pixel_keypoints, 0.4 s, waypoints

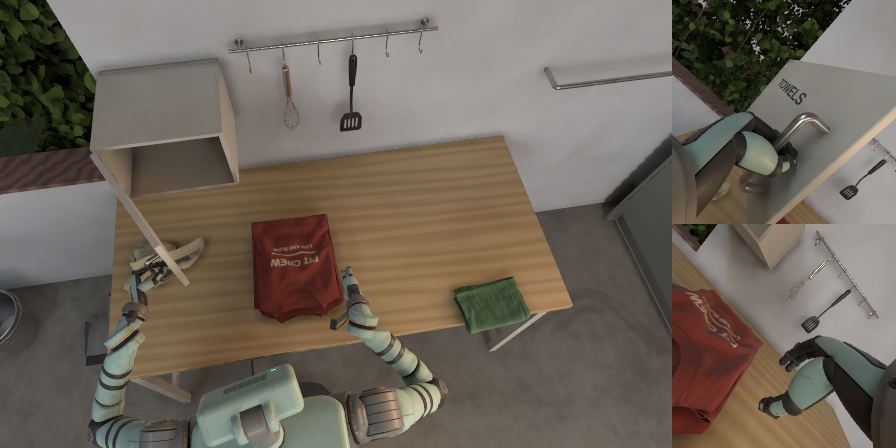R 34 185 1435, -6 5 100, -13 -99 4, 50, tips 13 8 104, 18 71 105, 3 71 105. L -450 107 1208, 73 -61 32, 69 65 -34, 0, tips 12 -34 103, 18 -41 105, 3 -40 105. Base. Camera 2335, 0 -46 -89

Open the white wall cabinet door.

R514593500512603501509573500t500500500i500500500m500501500 L283606499326566498323558499t500498500i499503499m500500500 B500500500
